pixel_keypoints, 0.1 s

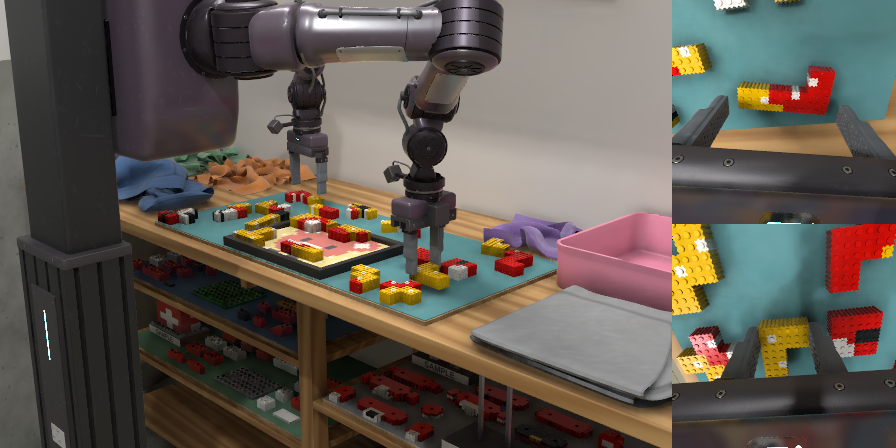R 150 68 1541, 2 96 27, 78 -19 60, 46. L -63 -92 2069, 2 96 28, -53 -22 82, 107. Base. Camera 538, -2 -96 -28

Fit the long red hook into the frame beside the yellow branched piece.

R585438497573545499596535495 L470362500 B500500500
